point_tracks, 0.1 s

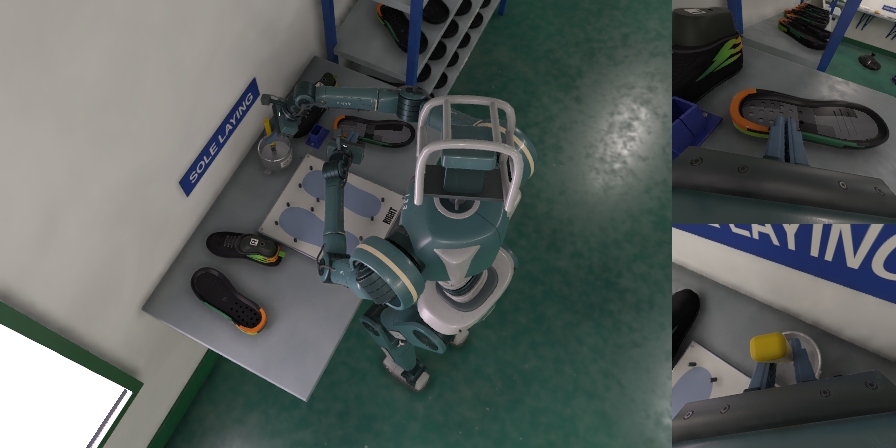R -203 -266 1892, -56 45 69, -19 -89 42, 21. L 57 -281 1987, 29 -60 74, 95 25 -17, 2. Base. Camera 1715, -6 -43 -90
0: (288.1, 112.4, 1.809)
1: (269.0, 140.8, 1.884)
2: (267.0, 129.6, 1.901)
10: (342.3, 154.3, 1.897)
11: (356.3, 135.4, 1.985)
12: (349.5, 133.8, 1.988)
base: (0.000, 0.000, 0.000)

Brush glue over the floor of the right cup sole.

0: (287.3, 109.9, 1.799)
1: (267.6, 135.7, 1.878)
2: (266.6, 130.2, 1.887)
10: (342.3, 155.3, 1.902)
11: (356.8, 137.3, 1.991)
12: (348.9, 135.5, 1.995)
